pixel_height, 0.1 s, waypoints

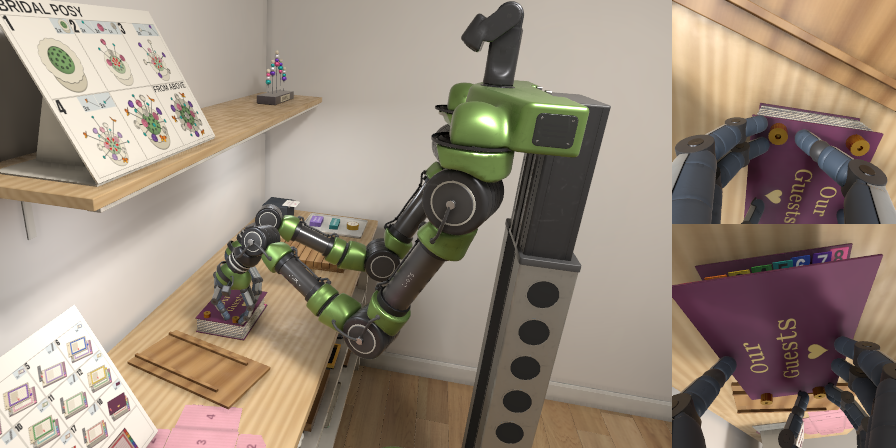R -240 696 1214, -6 91 -41, 97 -4 -22, 92, tips 0 -55 146, 12 55 146, -12 53 147. L -224 698 1106, 0 100 0, -99 0 13, 25, tips 0 19 145, 12 -24 146, -12 -21 146. Base. Camera 760, 2 36 93, 100 -6 0

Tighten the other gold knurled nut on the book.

R235295058500500499498t500502500i500498501m500500500 L233315060500499500498t500499500i500502500m500501500 B500500500
